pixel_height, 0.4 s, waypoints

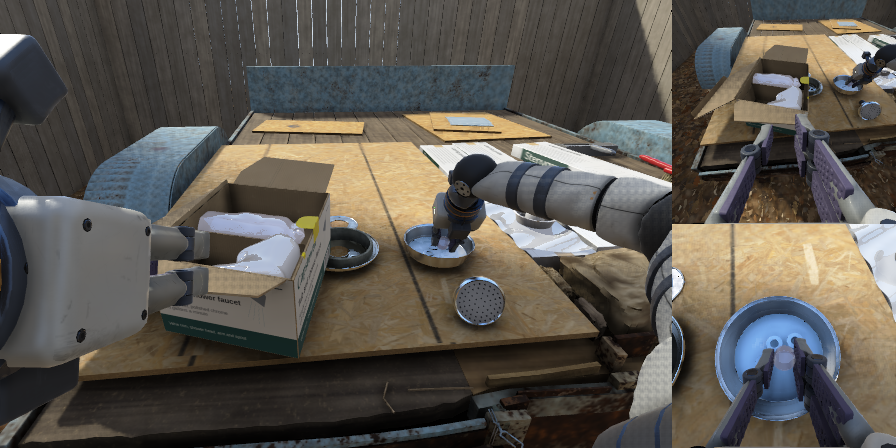R 229 383 663, 6 82 57, 100 0 -10, 23. L -119 140 209, 1 53 85, 100 0 -1, 26. Camera 486, 0 46 89, 100 0 0

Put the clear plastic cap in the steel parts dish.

R443242093500500500492
